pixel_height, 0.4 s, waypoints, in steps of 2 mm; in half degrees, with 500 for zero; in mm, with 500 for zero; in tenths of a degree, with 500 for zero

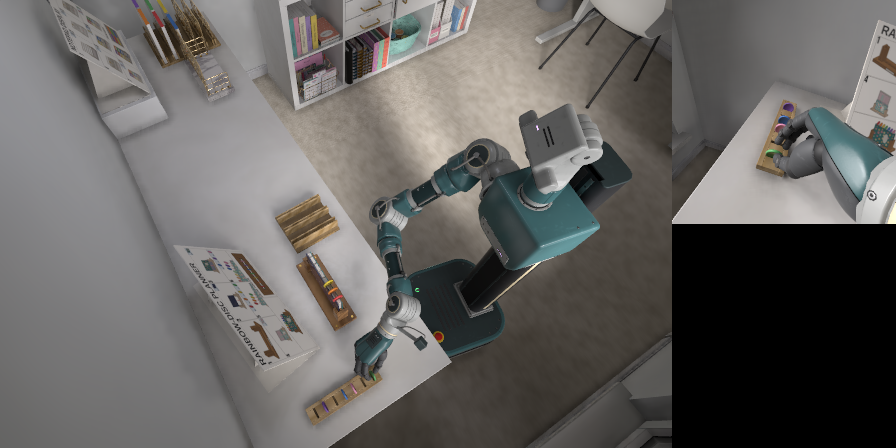R 82 1186 141, 1 90 -45, -86 -22 -45, 12, tips 15 33 124, 24 60 126, 7 60 125, -10 40 66, -21 39 59. Base. Camera 1990, -1 89 46, 100 1 0

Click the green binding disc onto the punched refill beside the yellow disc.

R370371399500500500488t500507500i500490500m500490500r500500500l500500500 B500500500
